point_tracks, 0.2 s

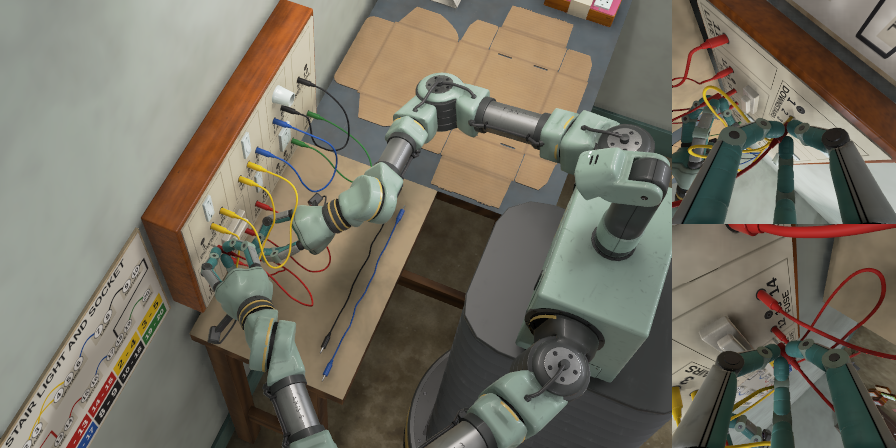R -140 52 1621, -86 40 30, 43 90 2, 7, tips 0 -14 147, 14 2 146, -6 0 142. L -189 51 1473, -40 -56 73, -89 6 -44, 7, tips 0 13 147, 10 -3 143, -11 -3 144. Base. Camera 1660, 0 -49 -87
0: (315.1, 225.0, 1.584)
1: (257.1, 244.4, 1.620)
2: (263.4, 257.4, 1.621)
3: (0.000, -0.014, 0.147)
4: (0.014, 0.002, 0.146)
5: (-0.006, 0.000, 0.142)
10: (247.0, 296.8, 1.385)
11: (216.5, 253.6, 1.467)
12: (231.6, 252.4, 1.479)
13: (0.000, 0.013, 0.147)
14: (0.010, -0.003, 0.143)
15: (-0.011, -0.003, 0.144)
base: (0.000, 0.000, 0.000)

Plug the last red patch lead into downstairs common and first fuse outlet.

0: (311.5, 224.5, 1.586)
1: (254.4, 245.6, 1.622)
2: (259.0, 255.3, 1.623)
4: (0.002, -0.001, 0.140)
5: (0.004, 0.000, 0.137)
10: (242.7, 295.1, 1.388)
11: (214.5, 251.6, 1.470)
12: (225.6, 250.7, 1.479)
14: (0.000, -0.001, 0.138)
15: (-0.002, -0.002, 0.139)
